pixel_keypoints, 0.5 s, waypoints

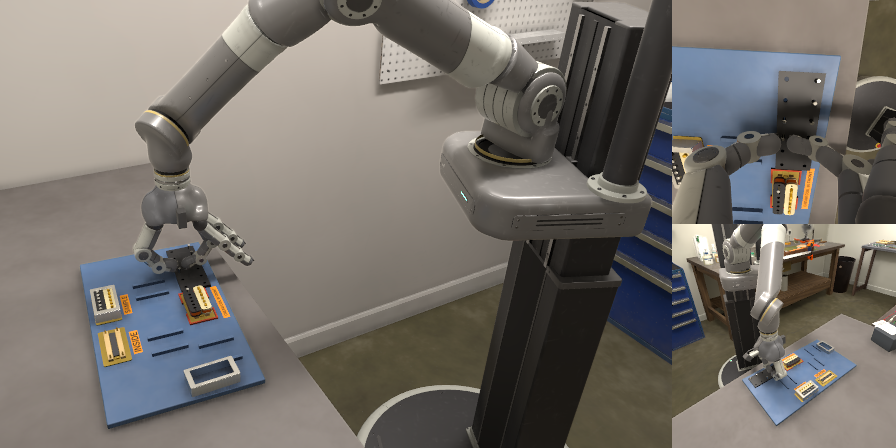R -293 81 1140, -6 87 50, 91 -16 39, 7, tips 0 -16 158, 30 125 157, 0 14 160, -30 122 160. Base. Camera 1566, 4 -86 -51

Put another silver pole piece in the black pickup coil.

R340481500339565502349562499t500505500i500500501m500495500r500504496 B500500500
